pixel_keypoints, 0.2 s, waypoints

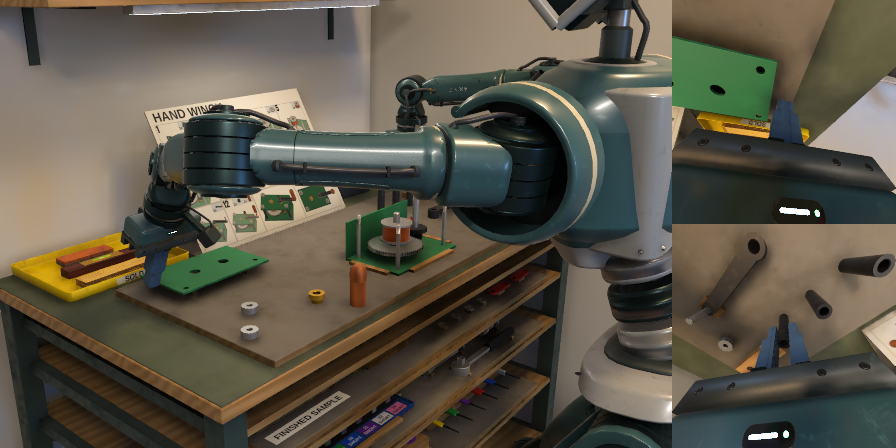R 168 -94 1625, 1 95 32, -94 12 -31, 14. L -293 86 1142, -28 81 51, -65 23 -72, 0. Base. Camera 490, 0 -95 -32

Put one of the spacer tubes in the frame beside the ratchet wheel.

R574352498576430497569431499 L329487500311581499323575502 B500500500
